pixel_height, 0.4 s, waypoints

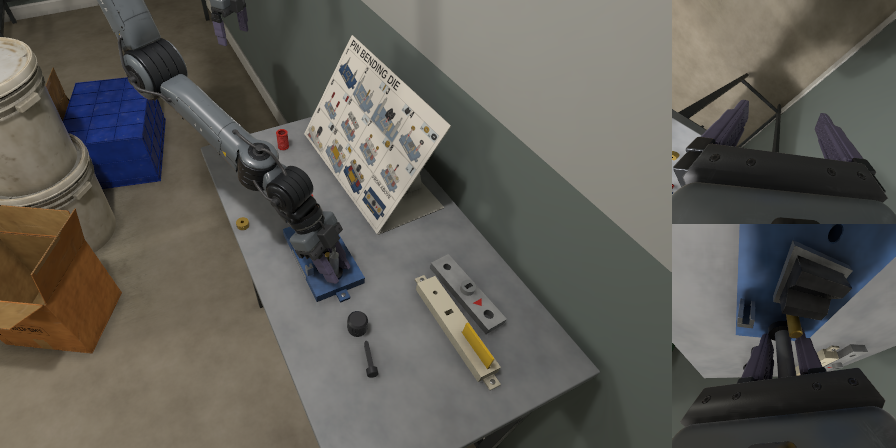R -2 772 531, 42 86 -29, 58 -1 82, 33. L -320 665 1338, 0 100 0, 49 0 87, 94. Base. Camera 818, 0 76 65, 100 1 0

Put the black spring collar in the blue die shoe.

R336270041500500500513 L232033153 B500500500
